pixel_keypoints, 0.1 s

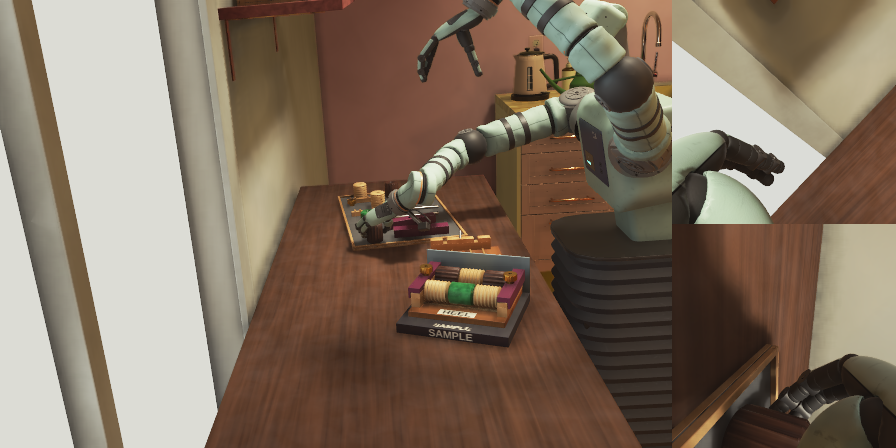R 98 19 1816, -5 45 89, -98 12 -12, 39, tips 13 12 105, 20 64 106, 5 64 105. L 211 -276 1304, 8 95 31, 100 -6 -8, 81, tips 13 10 103, 18 -89 104, 3 -90 105. Base. Camera 625, -8 -95 -31

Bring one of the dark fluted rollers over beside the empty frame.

R542477500545509499529511500t500507499i500497499m500498499 L611173500 B500500500
